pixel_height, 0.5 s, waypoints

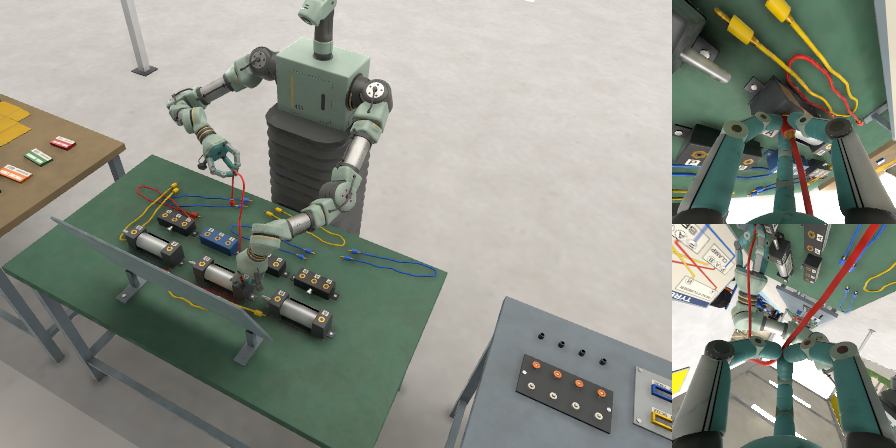R -265 953 1137, 62 34 -71, 75 0 66, 2, tips 0 -12 133, 6 5 132, -6 5 131. L -222 1153 876, -36 93 8, -63 -18 -75, 9, tips 0 13 145, 8 -6 145, -13 -6 146. Base. Camera 1234, 4 71 70, 100 -6 0

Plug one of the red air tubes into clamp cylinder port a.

R234173281500500500498t500505496i497497497m502498497 L243282065499500499513t500474484i472517476m533517474 B500500500
